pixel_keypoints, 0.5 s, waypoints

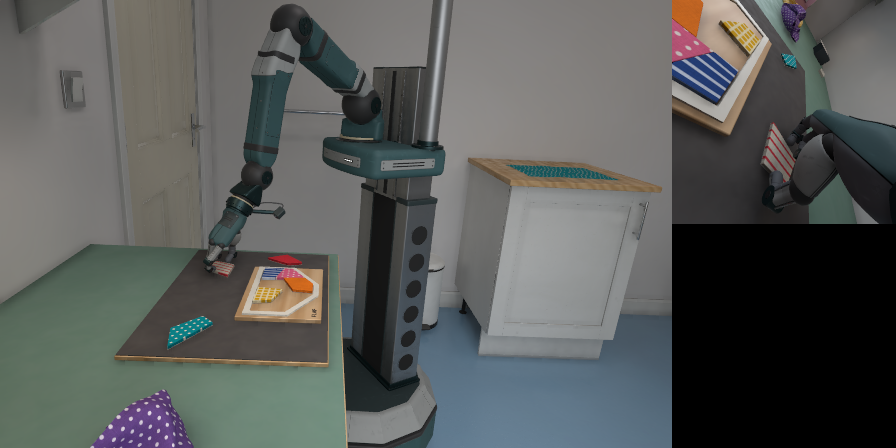R -273 103 1056, -27 88 38, -37 27 -89, 28, tips 16 17 107, 17 76 107, 6 44 71. Base. Camera 434, 5 -95 -29

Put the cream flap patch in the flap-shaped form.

R406481472398549465391556477t500506498i501493499m500500498 B500500500
